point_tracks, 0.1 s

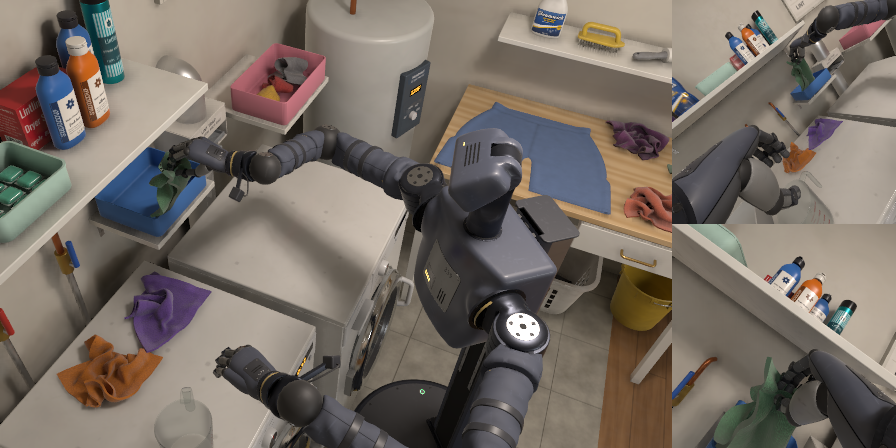R -377 -128 1451, -78 30 55, -59 -67 -45, 5, tips 16 40 123, 21 60 125, 4 60 125, -13 55 122, -28 58 109. L -174 291 1179, -31 45 84, 63 76 -17, 42, tips 15 -18 124, 21 -75 126, 4 -76 126, -13 -76 122, -28 -78 110. Base. Camera 2224, 6 -70 -71
0: (209.2, 150.2, 1.385)
1: (179.3, 172.6, 1.457)
2: (172.0, 165.2, 1.446)
3: (0.016, 0.040, 0.123)
4: (0.021, 0.060, 0.125)
5: (0.004, 0.060, 0.125)
6: (-0.013, 0.055, 0.122)
7: (-0.028, 0.058, 0.109)
10: (257.2, 357.7, 1.078)
11: (254.0, 387.3, 1.173)
12: (234.5, 361.5, 1.184)
13: (0.015, -0.018, 0.124)
14: (0.021, -0.075, 0.126)
15: (0.004, -0.076, 0.126)
16: (-0.013, -0.076, 0.122)
17: (-0.028, -0.078, 0.110)
base: (0.000, 0.000, 0.000)

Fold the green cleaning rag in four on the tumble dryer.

0: (216.4, 157.6, 1.367)
1: (186.4, 180.8, 1.439)
2: (180.2, 175.0, 1.430)
3: (0.016, 0.045, 0.121)
4: (0.020, 0.056, 0.123)
5: (0.004, 0.058, 0.124)
6: (-0.013, 0.056, 0.121)
10: (257.1, 358.0, 1.079)
11: (253.9, 387.6, 1.174)
12: (234.5, 361.8, 1.185)
15: (0.004, -0.075, 0.126)
